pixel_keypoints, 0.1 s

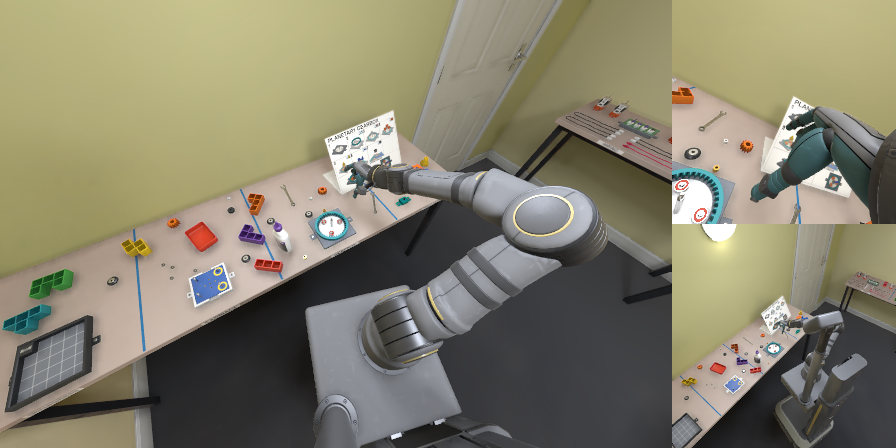R 48 -138 739, -38 37 85, -28 -92 27, 61, tips 12 -11 103, 13 89 104, 5 37 62. Base. Camera 716, 0 -57 -82

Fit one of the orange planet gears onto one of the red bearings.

R532402498516449500511422497t500504501i500496501m499500500 B500500500
